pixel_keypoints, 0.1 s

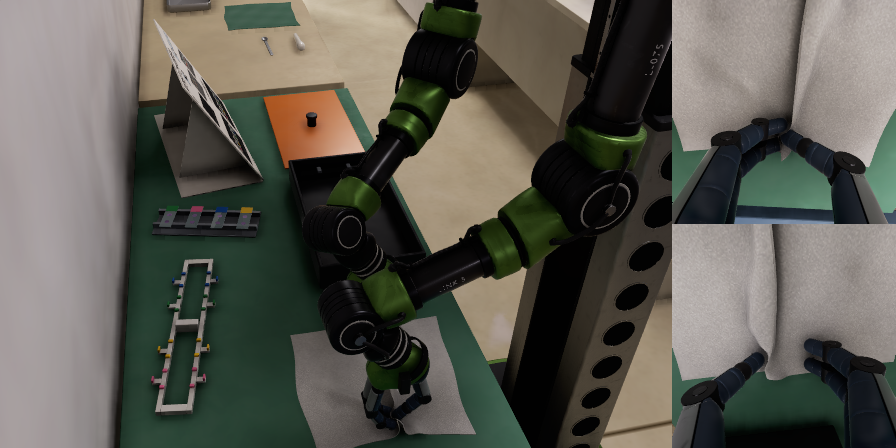R 59 182 1164, -3 80 60, -98 9 -17, 43, tips 0 -30 145, 12 30 147, -12 29 147. L 88 292 1020, 0 80 60, 98 -11 15, 0, tips 0 5 139, 12 -5 144, -12 -6 143. Base. Camera 864, 0 -80 -60

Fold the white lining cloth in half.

R537578501551652501514658501t500498500i500501500m500502500 L561707501563783501551787501t500481489i500519490m500518491 B500500500
